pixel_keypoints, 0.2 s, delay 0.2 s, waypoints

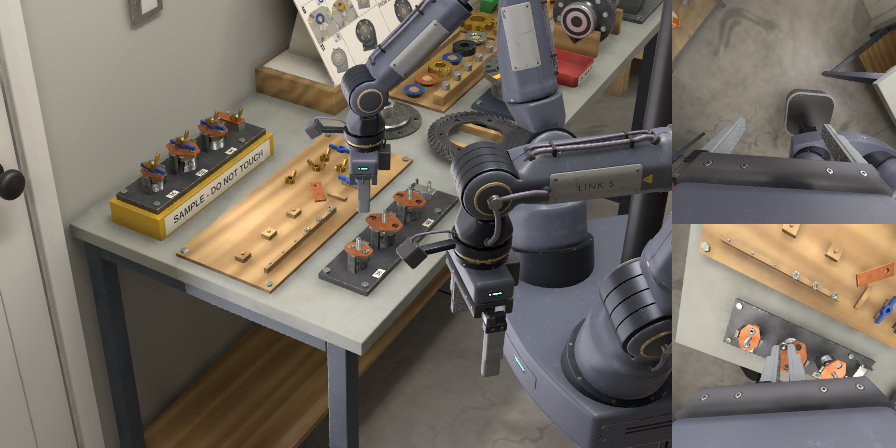R 49 -38 1968, 1 82 58, 5 -58 81, 10. L 169 134 1368, 2 82 58, -21 -56 80, 110. Base. Camera 1210, -1 -82 -58

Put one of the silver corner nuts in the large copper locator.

R558382500557473502557464498 L642544500621612500654713500 B500500500
